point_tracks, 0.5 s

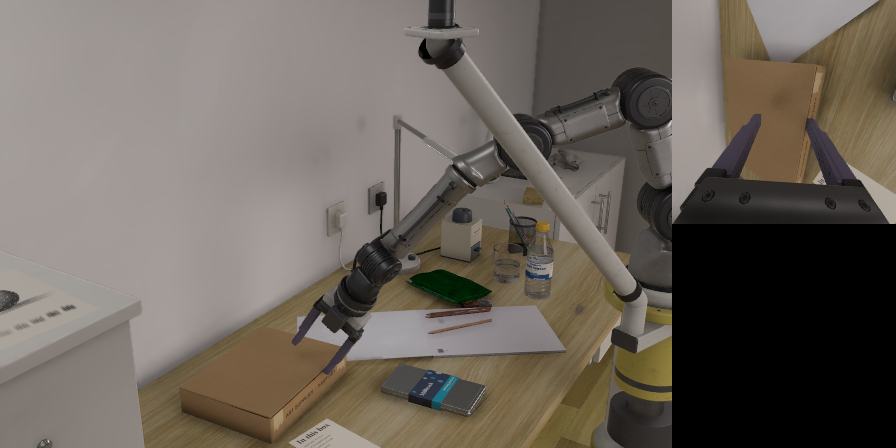R -39 231 1344, -46 70 55, 74 64 -21, 65. Camera 1406, -1 -94 -34
0: (344.1, 309.0, 1.279)
1: (295.6, 335.8, 1.353)
2: (330.5, 368.2, 1.336)

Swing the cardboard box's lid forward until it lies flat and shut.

0: (349.0, 307.9, 1.273)
1: (300.1, 334.9, 1.348)
2: (335.1, 367.4, 1.330)
